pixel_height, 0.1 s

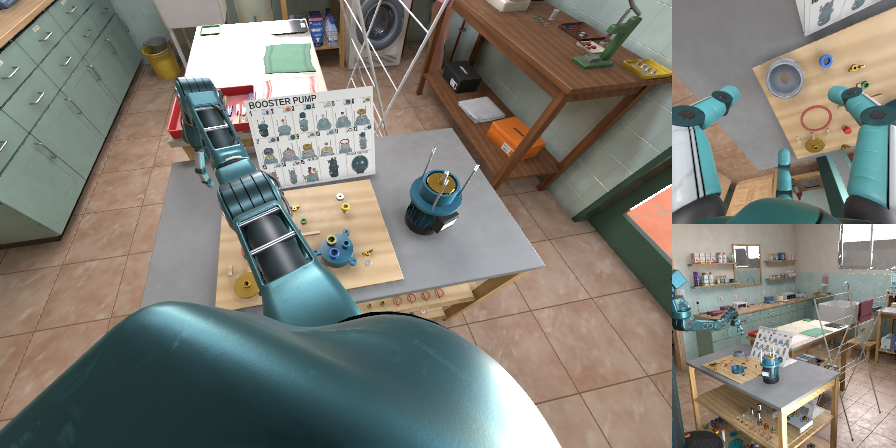R -324 514 526, 0 100 0, 76 1 -65, 113, tips 0 -65 153, 56 32 153, -56 32 153. Base. Head 34 57. Camera 730, 0 84 54, 100 0 0

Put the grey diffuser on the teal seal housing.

R222170194500500500501t500500500i500500500m500500500 B500500500
